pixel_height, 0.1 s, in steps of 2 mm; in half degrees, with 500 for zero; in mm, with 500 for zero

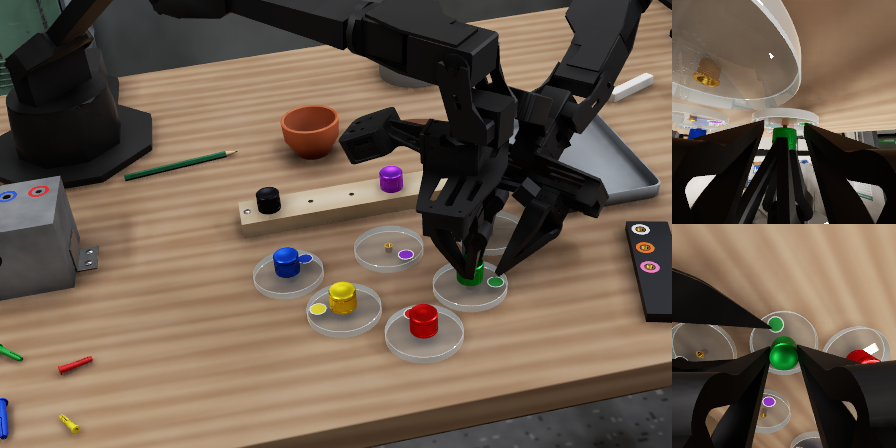R 79 504 643, 0 100 0, -39 0 -92, 24. L 98 515 663, -55 57 -61, 74 0 -67, 36. Camera 1258, -5 57 82, 100 9 0

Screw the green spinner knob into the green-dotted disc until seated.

R467259377500501500495 L485254371500500500499
